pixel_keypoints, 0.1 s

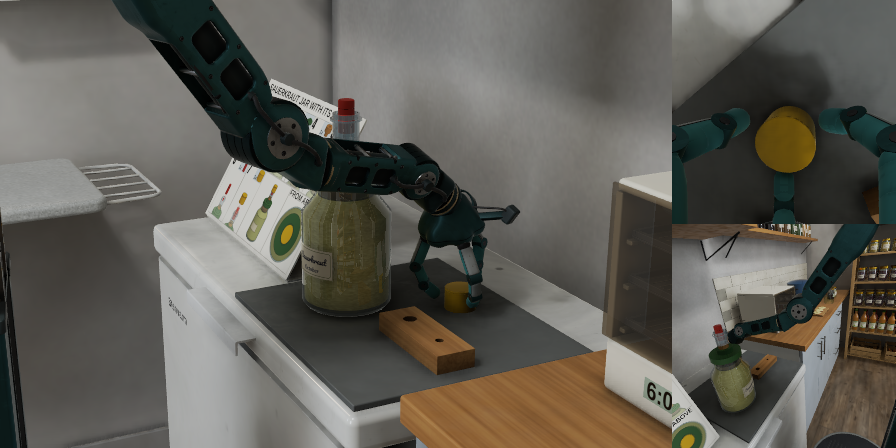R 193 98 1701, 18 88 43, -64 44 -63, 64, tips 0 -40 152, 35 20 152, -35 20 152. Base. Camera 663, -1 -95 -31

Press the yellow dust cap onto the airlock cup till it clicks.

R612496501637578502606618500t500500500i500500500m500500500 B500500500
